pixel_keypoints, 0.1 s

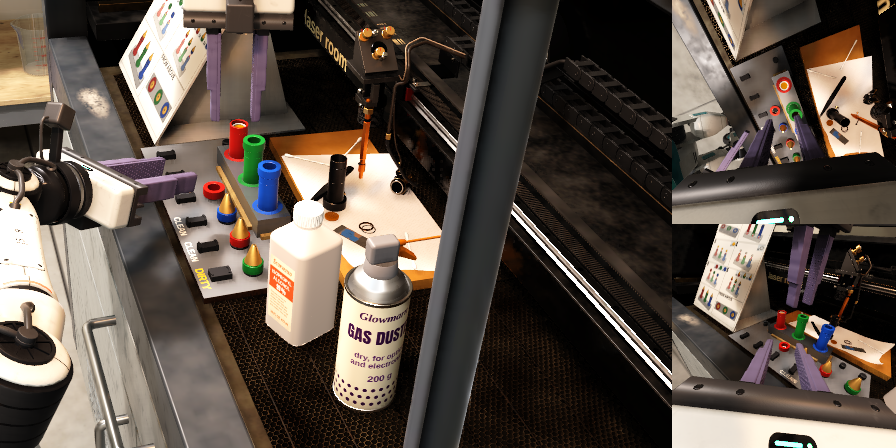R -206 -61 1200, 50 -14 85, 82 38 -42, 41. L -127 -145 1221, -8 82 57, 99 -1 16, 39. Base. Camera 726, 8 -82 -57

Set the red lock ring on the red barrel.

R267441500 L398200501416327508374338494
